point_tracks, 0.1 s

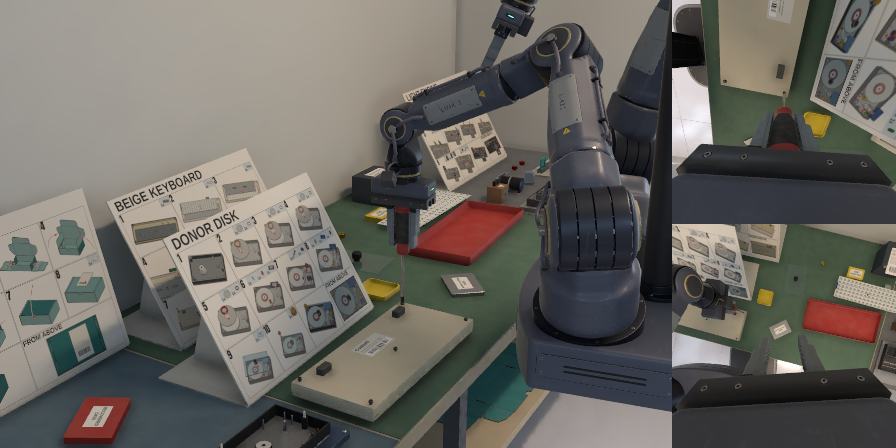R 294 -311 1700, -36 84 40, 23 -34 91, 38. L 126 30 1644, 2 94 34, -89 -13 43, 29. Base. Camera 754, -2 -94 -34
0: (513.8, 4.8, 1.651)
1: (485.4, 65.6, 1.673)
2: (487.6, 60.4, 1.726)
10: (402.3, 177.7, 1.603)
11: (390.2, 237.0, 1.655)
12: (414.2, 240.7, 1.633)
base: (0.000, 0.000, 0.000)

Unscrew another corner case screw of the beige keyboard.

0: (513.6, 4.7, 1.651)
1: (485.3, 65.5, 1.673)
2: (487.4, 60.3, 1.726)
10: (402.7, 179.5, 1.605)
11: (397.1, 239.7, 1.650)
12: (407.4, 241.2, 1.642)
